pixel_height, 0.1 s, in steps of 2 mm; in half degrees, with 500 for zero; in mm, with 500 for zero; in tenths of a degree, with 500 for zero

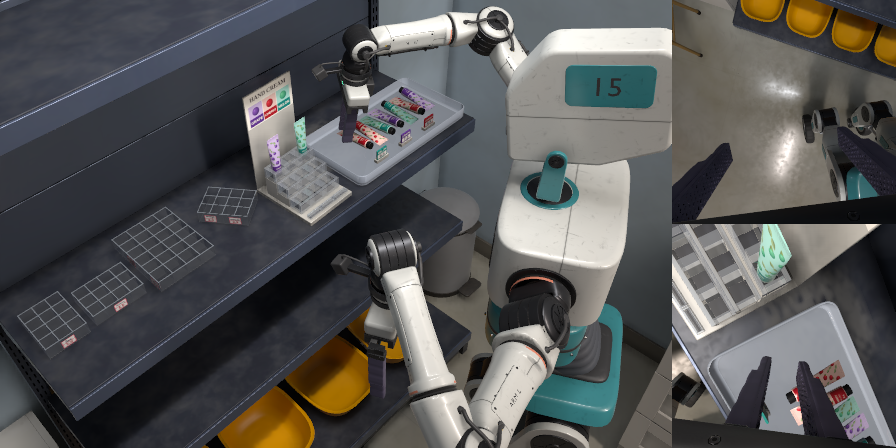R -20 980 1313, -15 98 14, -17 -16 97, 31. L 49 973 665, 0 100 0, 33 0 94, 128. Base. Camera 2079, -3 70 71, 100 4 0

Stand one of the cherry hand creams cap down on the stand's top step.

R351127541484553494500 L389355553 B500500500
